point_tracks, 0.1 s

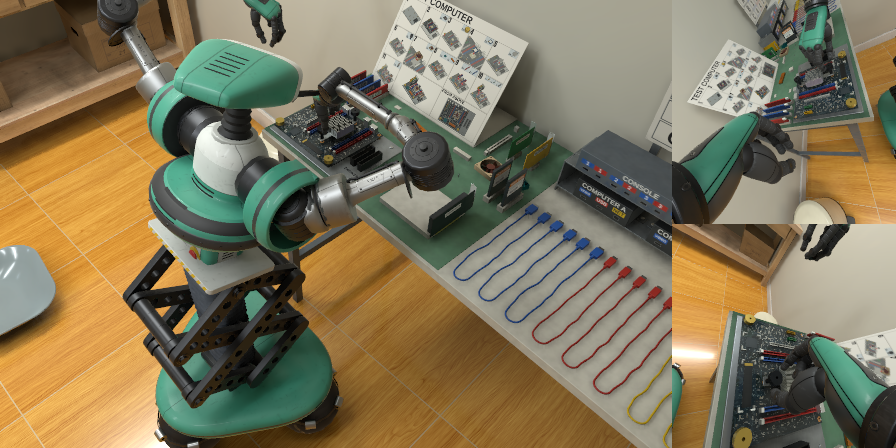R -35 -265 1637, 2 67 74, -21 -72 66, 19, tips 15 23 124, 15 71 126, 6 43 73, -10 40 65, -22 39 59. L -192 -523 1749, 2 67 74, -94 -24 24, 13, tips 15 -33 125, 24 -61 126, 7 -61 126, -10 -41 66, -21 -39 59. Base. Camera 1964, -1 -67 -74
0: (319.9, 85.5, 1.549)
1: (323.3, 127.8, 1.624)
2: (320.4, 118.9, 1.650)
3: (0.015, 0.023, 0.124)
4: (0.015, 0.071, 0.126)
5: (0.006, 0.043, 0.073)
6: (-0.010, 0.040, 0.065)
7: (-0.022, 0.039, 0.059)
10: (263.2, -0.6, 1.660)
11: (262.2, 38.0, 1.753)
12: (272.8, 40.0, 1.746)
13: (0.015, -0.033, 0.125)
14: (0.024, -0.061, 0.126)
15: (0.007, -0.061, 0.126)
16: (-0.010, -0.041, 0.066)
17: (-0.021, -0.039, 0.059)
base: (0.000, 0.000, 0.000)

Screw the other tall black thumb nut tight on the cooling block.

0: (321.2, 85.3, 1.550)
1: (327.1, 126.6, 1.628)
2: (318.1, 119.3, 1.649)
3: (0.014, 0.023, 0.124)
4: (0.015, 0.072, 0.126)
5: (0.006, 0.044, 0.074)
6: (-0.010, 0.040, 0.066)
7: (-0.021, 0.039, 0.059)
10: (263.2, -0.8, 1.660)
11: (262.0, 37.8, 1.753)
12: (272.9, 39.8, 1.745)
13: (0.015, -0.032, 0.125)
15: (0.007, -0.060, 0.126)
17: (-0.021, -0.040, 0.059)
